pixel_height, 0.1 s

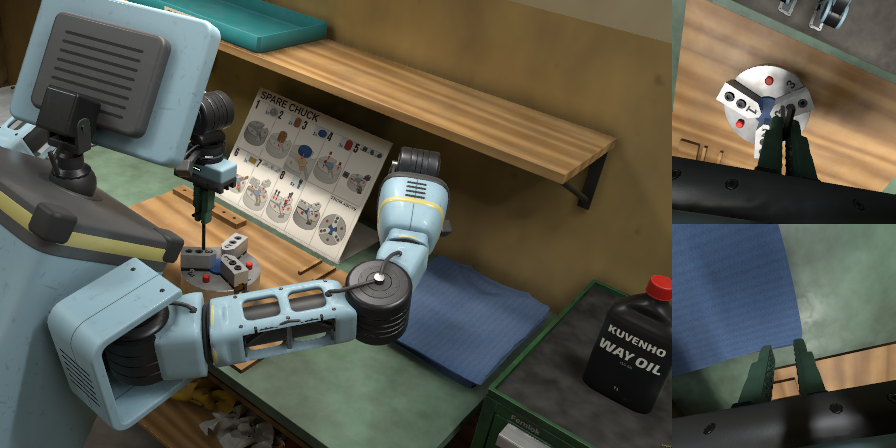R 203 731 1118, 0 100 -1, -65 0 -76, 22. L -177 695 1181, -2 100 -3, -86 0 51, 6. Base. Camera 893, 6 50 86, 99 -11 0

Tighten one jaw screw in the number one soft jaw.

R398267162 L208217197500442500494 B500500500
